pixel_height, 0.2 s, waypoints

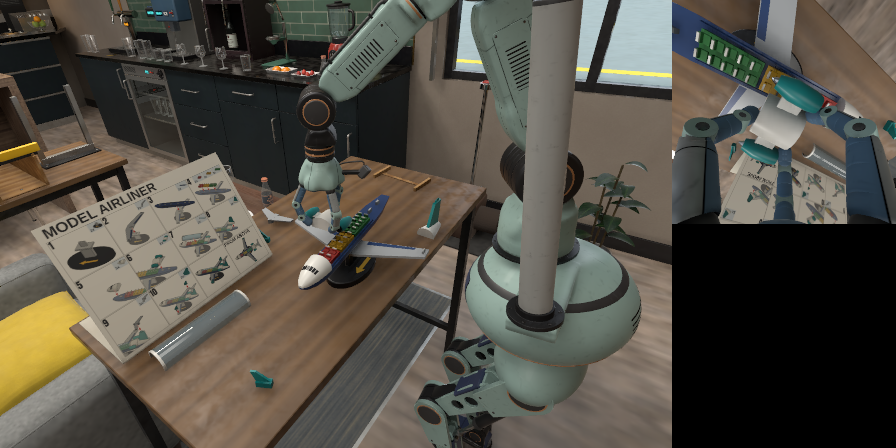R -51 463 741, -1 100 0, -53 -1 -85, 57, tips 0 -40 147, 31 18 146, -29 18 146. Base. Camera 631, -3 54 84, 100 5 0

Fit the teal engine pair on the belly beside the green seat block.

R363195160501498499485t500511498i493492497m505494498 B500500500
